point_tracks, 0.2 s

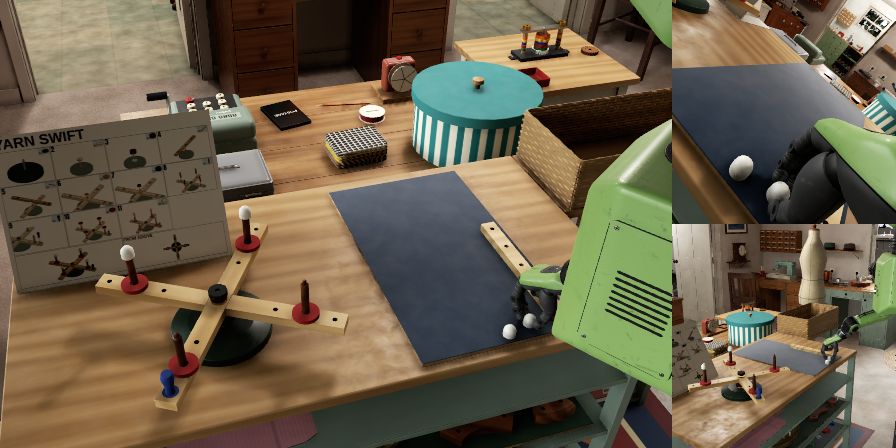R 357 171 1304, -1 79 61, -58 -50 64, 16, tips 15 31 124, 24 62 125, 6 62 125, -10 41 62. Base. Camera 947, 1 -80 -60
0: (542.4, 266.9, 1.231)
1: (537.5, 322.3, 1.292)
2: (522.5, 310.7, 1.316)
3: (0.015, 0.031, 0.124)
4: (0.024, 0.062, 0.125)
5: (0.006, 0.062, 0.125)
6: (-0.010, 0.041, 0.062)
base: (0.000, 0.000, 0.000)

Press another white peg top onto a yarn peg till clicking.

0: (542.3, 266.8, 1.231)
1: (534.3, 319.9, 1.297)
2: (525.5, 313.0, 1.311)
3: (0.016, 0.038, 0.122)
4: (0.023, 0.057, 0.124)
5: (0.006, 0.057, 0.123)
6: (-0.010, 0.041, 0.059)
